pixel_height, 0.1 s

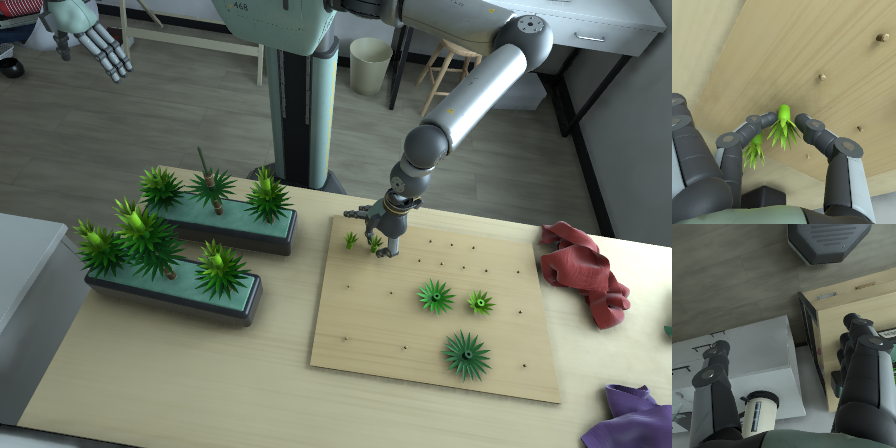R -512 553 771, 0 100 0, 95 0 -32, 126, tips 0 -75 145, 23 74 147, 0 74 147, -23 74 147. L 155 769 447, -13 99 -7, 50 0 -87, 20, tips 0 22 145, 23 -102 129, 0 -15 147, -23 -102 129. Base. Camera 805, 7 84 55, 100 -8 0

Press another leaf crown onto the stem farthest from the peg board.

R092062252500500500500t500500500i500500500m500500500r500500500 L375244036500500500492t500496500i500500500m500505500r500500500 B500500500
